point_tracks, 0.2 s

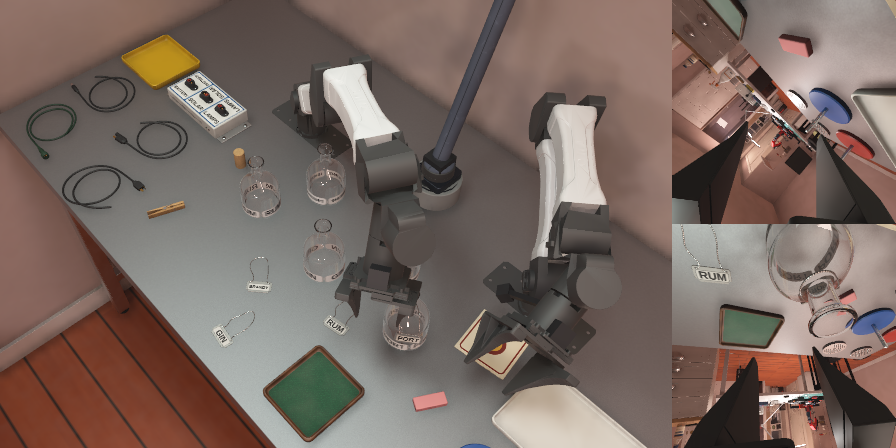R 64 137 1027, -14 93 35, 96 21 -17, 60. L 224 216 988, -63 77 -4, 75 63 19, 75. Camera 1819, 0 -62 -79
0: (390.1, 240.8, 0.985)
1: (351.5, 307.5, 1.033)
2: (402.9, 319.6, 1.020)
10: (539.9, 307.5, 0.992)
11: (511.7, 390.4, 0.997)
12: (465.4, 352.3, 0.978)

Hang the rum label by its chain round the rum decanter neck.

0: (375.8, 247.9, 0.989)
1: (336.4, 309.5, 1.046)
2: (385.4, 325.8, 1.027)
10: (540.0, 307.5, 0.992)
11: (511.7, 390.4, 0.997)
12: (465.4, 352.2, 0.978)
